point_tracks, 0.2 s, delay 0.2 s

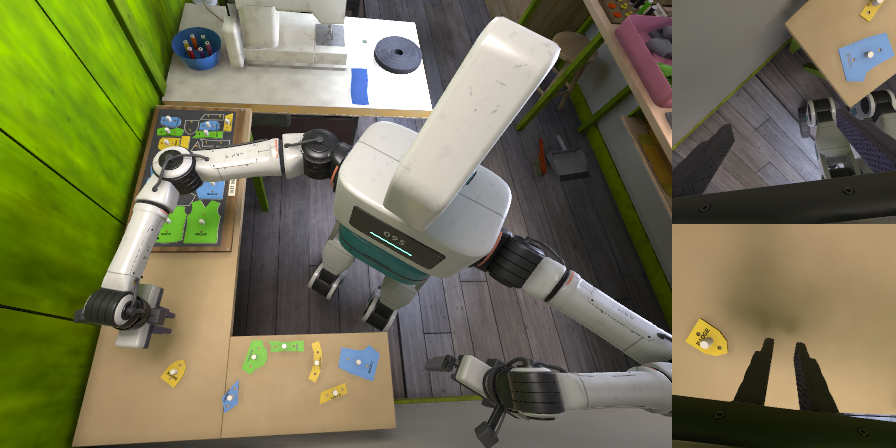R -433 254 820, -8 39 92, 6 -92 40, 26. L 269 348 704, -9 40 91, -86 -49 14, 128. Base. Camera 958, 9 -40 -91
0: (144.4, 316.0, 0.710)
1: (163.6, 331.5, 0.811)
2: (168.4, 312.8, 0.830)
10: (485.4, 384.6, 0.594)
11: (427.1, 362.8, 0.714)
12: (488.5, 400.7, 0.693)
base: (0.000, 0.000, 0.000)

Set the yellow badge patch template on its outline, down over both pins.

0: (143.1, 361.0, 0.682)
1: (162.8, 371.7, 0.782)
2: (167.8, 351.4, 0.801)
10: (485.4, 384.8, 0.594)
11: (427.1, 362.8, 0.714)
12: (488.5, 400.7, 0.693)
